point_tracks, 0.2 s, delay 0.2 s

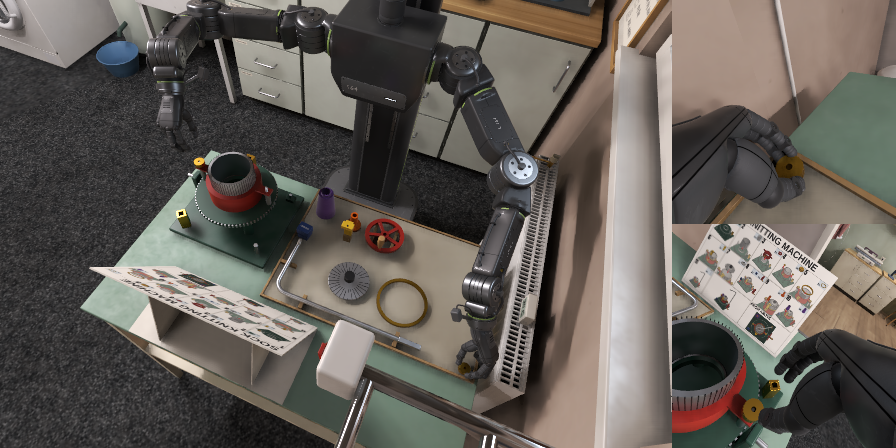R -365 -207 1001, 18 57 80, -23 81 -53, 36, tips 13 15 105, 20 63 105, 5 64 106, -9 33 55, -18 33 50. L 303 338 939, -40 72 57, -60 -68 43, 19, tips 13 -22 104, 20 -53 105, 5 -55 105, -8 -33 51, -17 -33 46. Base. Camera 981, 4 -55 -83
0: (163.9, 100.8, 0.905)
1: (193.8, 132.3, 1.016)
2: (184.2, 148.1, 0.986)
3: (0.013, 0.015, 0.105)
4: (0.020, 0.063, 0.105)
5: (0.005, 0.064, 0.106)
6: (-0.009, 0.033, 0.055)
7: (-0.018, 0.033, 0.050)
10: (496.9, 338.8, 0.870)
11: (458.3, 360.2, 0.947)
12: (470.6, 374.0, 0.930)
13: (0.013, -0.022, 0.104)
14: (0.020, -0.053, 0.105)
15: (0.005, -0.055, 0.105)
16: (-0.008, -0.033, 0.051)
17: (-0.017, -0.033, 0.046)
base: (0.000, 0.000, 0.000)

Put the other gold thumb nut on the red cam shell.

0: (163.8, 101.0, 0.905)
1: (193.8, 132.4, 1.016)
2: (184.2, 148.2, 0.986)
3: (0.013, 0.014, 0.105)
5: (0.005, 0.064, 0.105)
6: (-0.009, 0.034, 0.055)
7: (-0.017, 0.033, 0.050)
10: (499.1, 336.1, 0.857)
11: (462.1, 360.5, 0.931)
12: (469.8, 369.3, 0.921)
13: (0.014, -0.038, 0.099)
14: (0.019, -0.045, 0.103)
15: (0.005, -0.047, 0.102)
16: (-0.008, -0.034, 0.047)
17: (-0.018, -0.034, 0.043)
